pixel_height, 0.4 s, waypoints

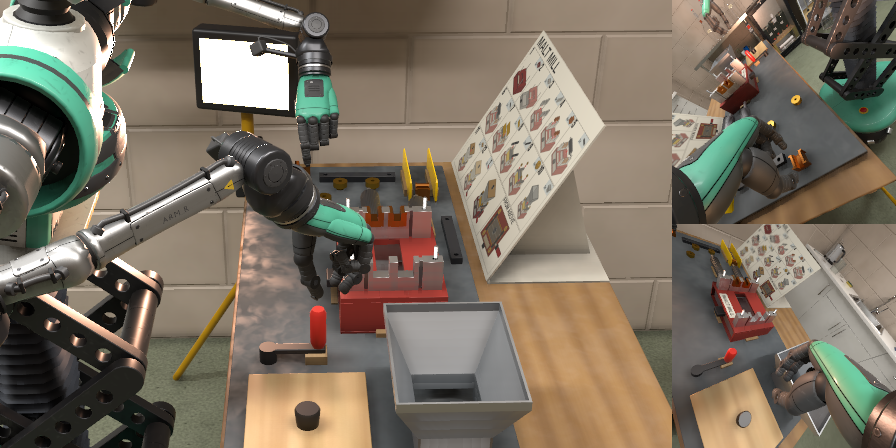R -7 656 1029, 0 100 0, 80 0 60, 18, tips 15 31 124, 23 63 125, 6 64 125, -10 40 66, -21 39 60. L -51 801 1702, 0 100 0, -4 0 100, 24, tips 15 -20 124, 15 -73 125, 6 -44 74, -10 -40 66, -21 -39 60. Base. Camera 858, 0 49 87, 100 0 0

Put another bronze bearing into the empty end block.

R328283203500500500501t500501500r500500500l499500500 L307164031501500500501t500500500m500500499r500500500l500499499
